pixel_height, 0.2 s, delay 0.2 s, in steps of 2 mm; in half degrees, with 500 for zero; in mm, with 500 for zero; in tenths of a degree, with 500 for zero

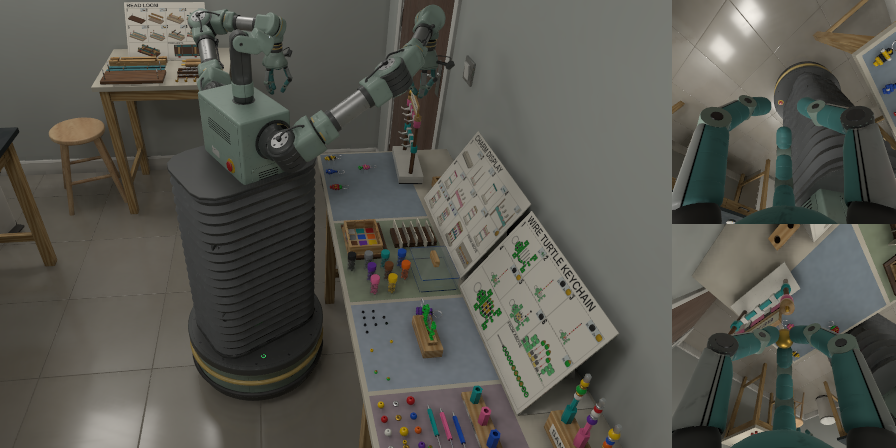R 306 721 1689, 0 100 0, -90 0 -44, 14, tips 0 -14 146, 13 8 146, -13 8 146. L -208 832 1946, 0 100 0, 100 0 -6, 32, tips 0 24 146, 21 -12 147, -21 -12 147. Base. Camera 1867, 2 61 80, 100 -3 0

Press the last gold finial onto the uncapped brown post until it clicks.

R419104551500501501486t500516492i477489485m524488484 L275088518t500500500i500500500m500500500
